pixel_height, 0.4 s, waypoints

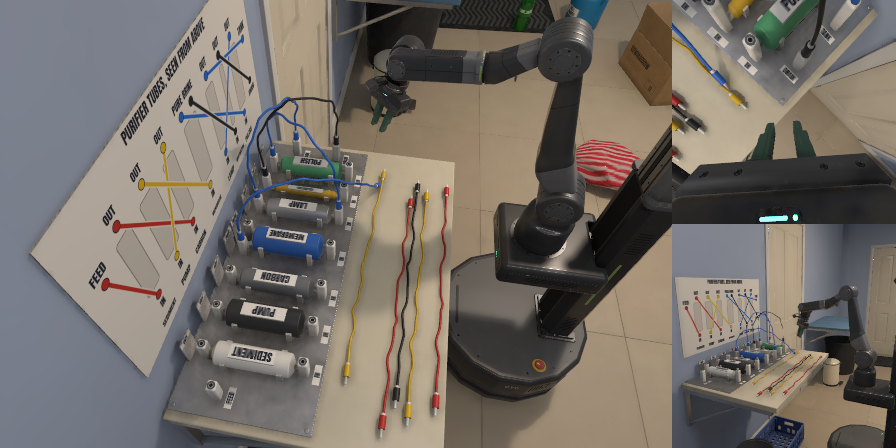R 121 884 1044, -25 97 -6, -61 -11 79, 25. Base. Camera 999, 0 79 61, 100 0 0

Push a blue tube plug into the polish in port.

R380155103518460472500
